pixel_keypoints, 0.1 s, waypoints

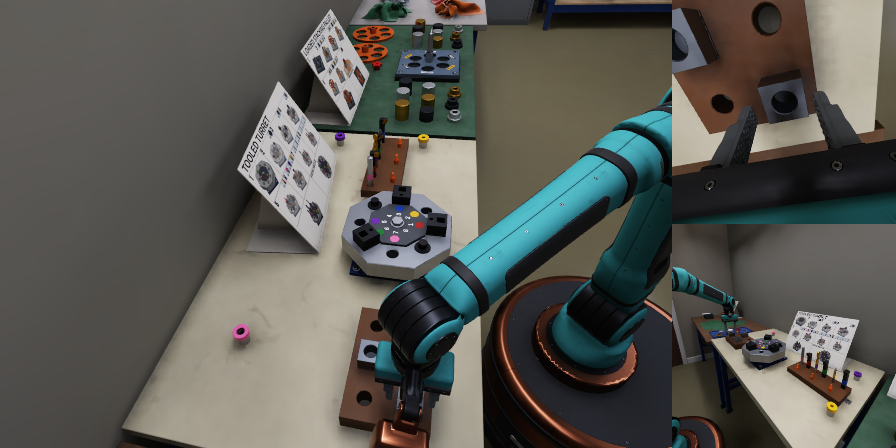R 123 282 679, 8 71 70, 97 10 -21, 58. Camera 1573, -7 -72 -69

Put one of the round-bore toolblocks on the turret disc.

R577711535551755530596769530
